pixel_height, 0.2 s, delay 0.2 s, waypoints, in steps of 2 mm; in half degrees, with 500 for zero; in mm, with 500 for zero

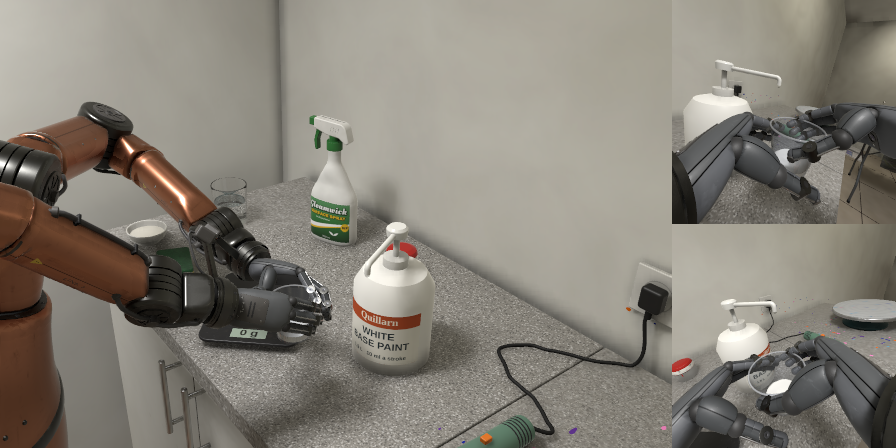R -54 548 822, 34 55 76, 92 -1 -40, 57, tips 13 4 104, 17 74 106, 3 75 105, -11 70 102. L -59 568 829, 14 41 -90, -98 20 -6, 81, tips 12 11 103, 18 -88 105, 4 -90 106, -11 -90 102. Camera 1575, 1 45 89, 100 -1 0

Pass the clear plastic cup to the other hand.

R292305514500501500486t500505500i501496500m500500500r500499500 L290315503500499500500t500500501i500498499m500500500r500501500
